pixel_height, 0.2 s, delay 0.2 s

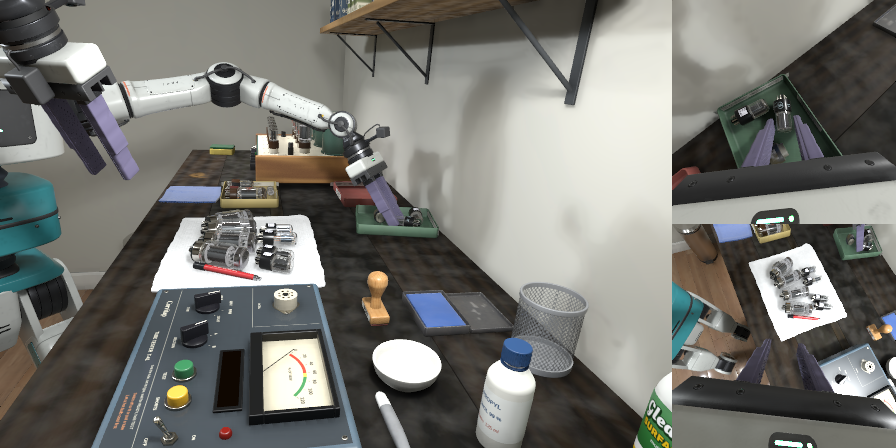R -306 146 604, 16 89 43, 94 0 -35, 49. L 160 345 1008, 53 81 -24, -41 0 -91, 36. Camera 369, 2 34 94, 100 -5 0

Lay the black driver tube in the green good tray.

R110165223 L395219023500500500505
